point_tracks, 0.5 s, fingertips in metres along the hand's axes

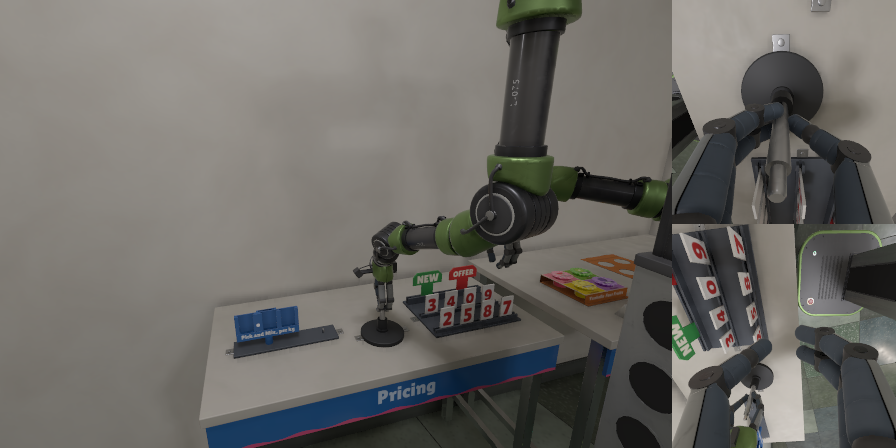R 427 94 884, 3 96 27, 26 26 -93, 23, tips 0 -21 145, 12 19 147, -12 19 147. L 135 238 985, 3 96 27, -16 -26 95, 5, tips 0 11 143, 12 -9 146, -12 -12 145. Base. Camera 1337, -3 -96 -27
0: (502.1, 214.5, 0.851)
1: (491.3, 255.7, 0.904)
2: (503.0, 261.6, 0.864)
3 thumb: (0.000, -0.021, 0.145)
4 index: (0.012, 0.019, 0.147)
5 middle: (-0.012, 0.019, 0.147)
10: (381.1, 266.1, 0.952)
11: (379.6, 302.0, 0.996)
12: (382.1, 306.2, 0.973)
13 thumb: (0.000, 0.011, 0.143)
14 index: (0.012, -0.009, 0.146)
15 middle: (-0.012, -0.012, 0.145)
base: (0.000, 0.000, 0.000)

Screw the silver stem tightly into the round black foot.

0: (502.0, 214.5, 0.851)
1: (491.3, 255.7, 0.904)
2: (503.0, 261.6, 0.864)
4 index: (0.012, 0.020, 0.147)
5 middle: (-0.012, 0.020, 0.147)
10: (382.0, 266.1, 0.952)
11: (384.0, 302.9, 0.990)
12: (379.4, 305.3, 0.978)
13 thumb: (0.000, 0.007, 0.142)
14 index: (0.012, -0.003, 0.144)
15 middle: (-0.012, -0.007, 0.144)
